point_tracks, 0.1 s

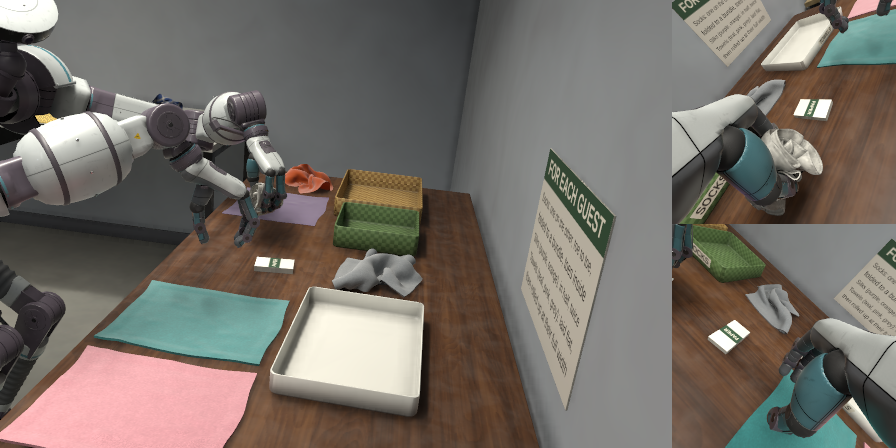R -234 23 1291, -9 94 33, 98 3 20, 49, tips 21 23 153, 30 93 154, 6 93 154. L -185 -51 1604, -10 94 33, -71 -30 63, 16, tips 21 -32 154, 30 -69 155, 5 -69 156. Base. Camera 1402, 9 -94 -33
0: (222.8, 177.7, 1.252)
1: (203.6, 233.8, 1.285)
2: (238.0, 234.5, 1.298)
3: (0.021, 0.023, 0.153)
4: (0.030, 0.093, 0.154)
5: (0.006, 0.093, 0.154)
10: (265.7, 157.2, 1.564)
11: (258.1, 201.0, 1.616)
12: (267.2, 205.0, 1.593)
13: (0.021, -0.032, 0.154)
14: (0.030, -0.069, 0.155)
15: (0.005, -0.069, 0.156)
base: (0.000, 0.000, 0.000)

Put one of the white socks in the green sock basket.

0: (222.8, 177.8, 1.252)
1: (203.7, 233.8, 1.285)
2: (238.0, 234.6, 1.298)
3: (0.022, 0.023, 0.153)
5: (0.006, 0.093, 0.155)
10: (277.1, 152.7, 1.569)
11: (271.2, 197.5, 1.615)
12: (276.9, 199.7, 1.602)
13: (0.022, -0.047, 0.151)
14: (0.029, -0.062, 0.153)
15: (0.006, -0.063, 0.154)
